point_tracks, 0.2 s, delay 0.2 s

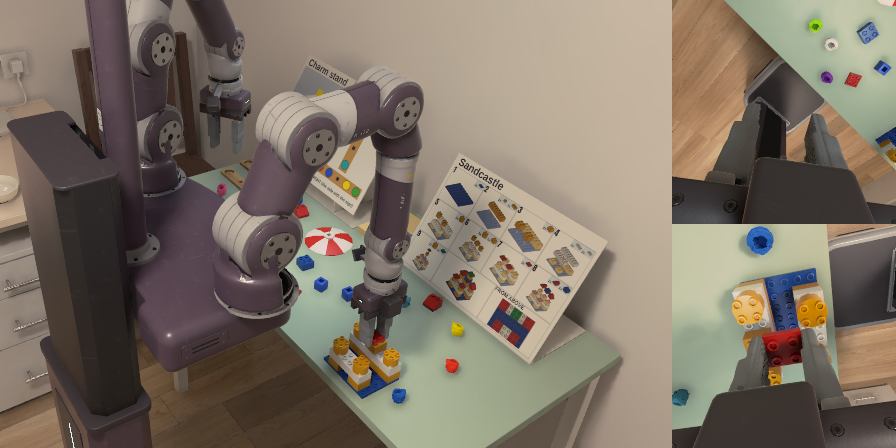R 73 211 1376, -7 82 56, -80 29 -52, 31. L -234 -172 1530, -7 82 56, 94 24 -23, 41. Base. Camera 1057, 7 -83 -56
0: (380.0, 284.5, 1.309)
1: (383.4, 328.4, 1.389)
2: (363.0, 338.0, 1.363)
10: (224.3, 90.4, 1.462)
11: (238.4, 145.6, 1.523)
12: (212.2, 139.5, 1.537)
base: (0.000, 0.000, 0.000)

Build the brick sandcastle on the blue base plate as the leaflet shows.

0: (368.2, 301.1, 1.301)
1: (370.0, 345.2, 1.379)
2: (353.4, 353.3, 1.358)
10: (224.2, 90.4, 1.462)
11: (238.3, 145.6, 1.523)
12: (212.1, 139.5, 1.536)
